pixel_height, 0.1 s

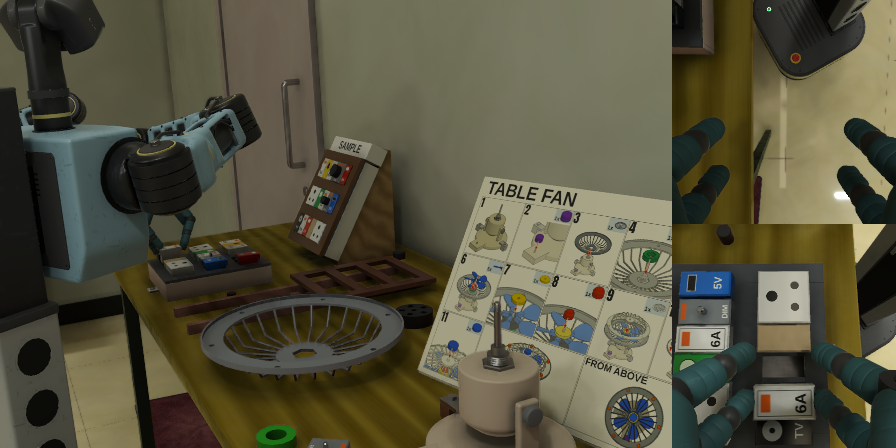R -365 394 1569, 19 88 -43, -91 0 -41, 36, tips 19 -26 131, 19 26 131, -19 28 131, -19 -28 131. L -564 331 1667, 11 97 -24, -91 0 -41, 78, tips 19 47 131, 19 -47 131, -19 -47 131, -19 47 131. Base. Camera 481, -1 23 97, 100 6 0

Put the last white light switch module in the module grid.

R170248076500500500501t500500500i500500500m500480494r500520494 L084208150500500500501t500500500i500500500m500500500r500499500 B500500500
